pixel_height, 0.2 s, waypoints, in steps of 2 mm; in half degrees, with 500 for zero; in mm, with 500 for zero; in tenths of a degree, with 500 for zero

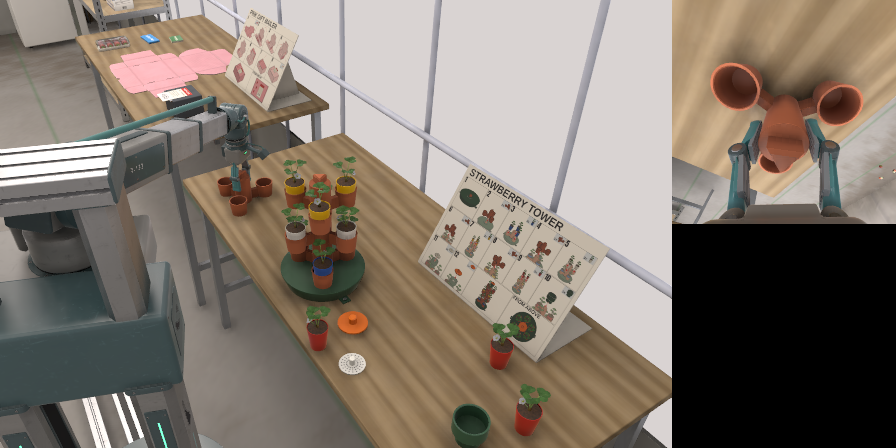R -312 963 1543, 0 100 0, -36 0 -93, 51. Base. Camera 1729, -1 59 81, 100 2 0

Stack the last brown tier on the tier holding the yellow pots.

R240177391500497500490 B500500500
